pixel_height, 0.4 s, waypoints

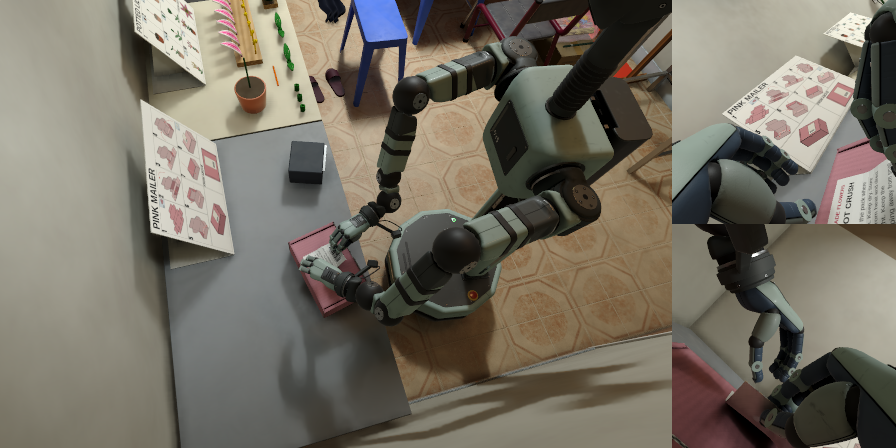R 49 1047 388, -49 72 -49, -64 -68 -35, 0, tips 13 33 104, 17 43 105, 4 43 105, -11 42 102. L -20 1034 336, -39 85 35, 79 51 -34, 24, tips 12 -21 104, 18 -58 105, 4 -57 105, -11 -58 102. Base. Camera 1161, 4 91 41, 100 -4 0

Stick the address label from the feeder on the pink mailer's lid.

R339251102500500500500t501508497i500496498m500497499r500499500 L307258120501501501501t500499500i500501500m499501501r501500500
